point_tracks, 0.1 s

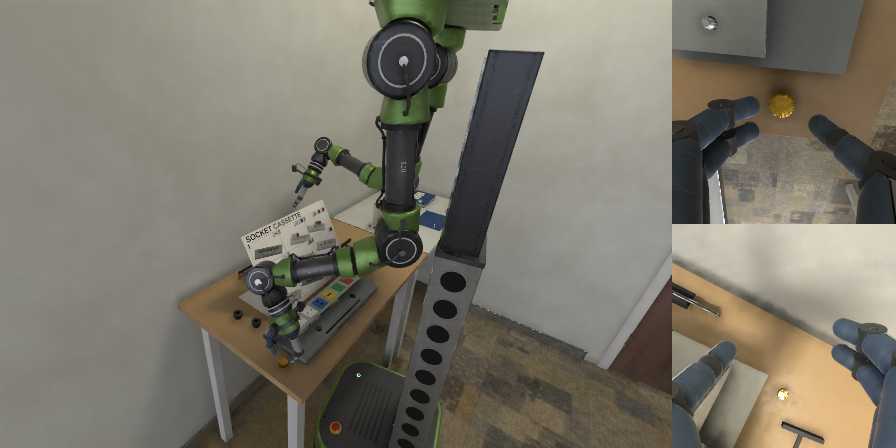R -162 -112 1325, -51 65 56, 8 -61 79, 77, tips 0 -48 145, 12 46 146, -12 46 147. L -142 353 860, -8 88 47, 81 33 -48, 39, tips 0 29 146, 12 -28 146, -12 -27 147. Base. Camera 1568, 6 -89 -46
0: (309.8, 175.6, 1.257)
1: (294.6, 203.0, 1.287)
2: (298.7, 190.5, 1.363)
3: (0.000, -0.048, 0.145)
4: (0.012, 0.046, 0.146)
5: (-0.012, 0.046, 0.147)
10: (283.3, 319.6, 0.803)
11: (291.2, 357.5, 0.845)
12: (275.4, 346.1, 0.874)
13: (0.000, 0.029, 0.146)
14: (0.012, -0.028, 0.146)
15: (-0.012, -0.027, 0.147)
base: (0.000, 0.000, 0.000)

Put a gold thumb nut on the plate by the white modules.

0: (309.7, 175.7, 1.258)
1: (294.6, 203.1, 1.287)
2: (298.7, 190.5, 1.363)
4: (0.012, 0.047, 0.146)
5: (-0.012, 0.047, 0.147)
10: (283.3, 324.4, 0.811)
11: (290.9, 361.6, 0.853)
12: (275.2, 350.1, 0.881)
15: (-0.012, -0.028, 0.147)
